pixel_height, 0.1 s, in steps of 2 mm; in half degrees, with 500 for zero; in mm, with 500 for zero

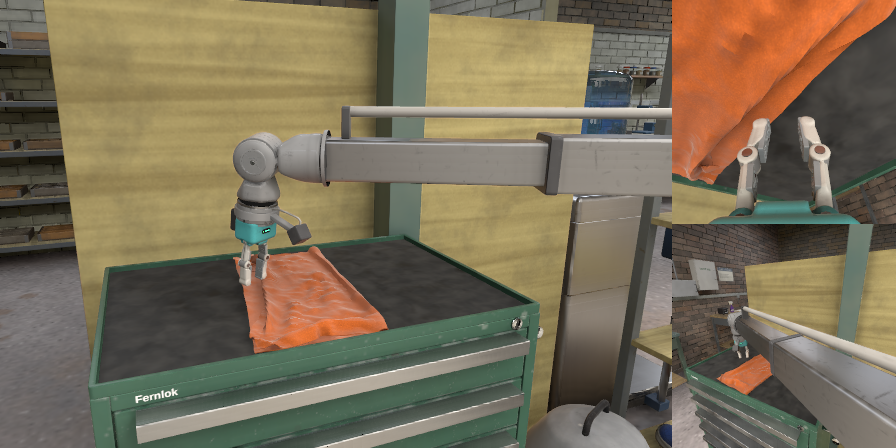R -134 287 776, -11 99 8, -56 1 -83, 23. Camera 1306, 0 25 97, 100 0 0

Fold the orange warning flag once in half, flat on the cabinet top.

R251262511504502505499
